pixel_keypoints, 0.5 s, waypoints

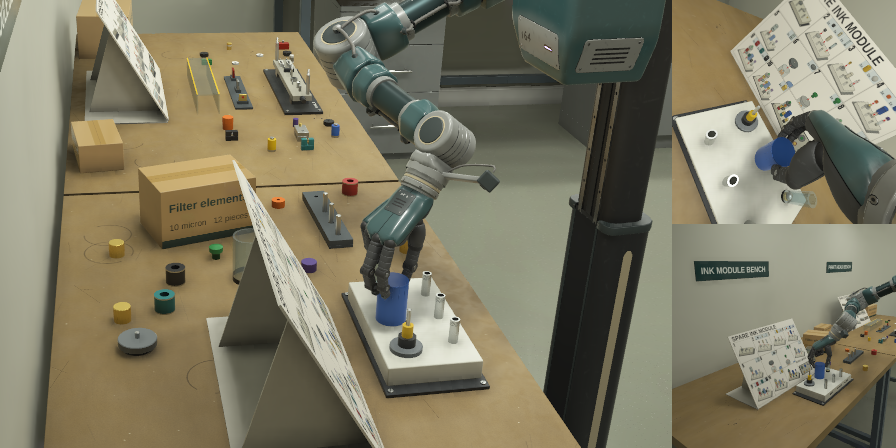R 87 85 1473, -5 90 43, -72 27 -64, 38, tips 14 22 124, 24 75 125, 6 75 125, -10 42 57, -22 41 52. Base. Camera 803, 5 -90 -43

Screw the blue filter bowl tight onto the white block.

R563475499570580492544587507t504522494i498489498m500488496r499501500l500500499 B500500500
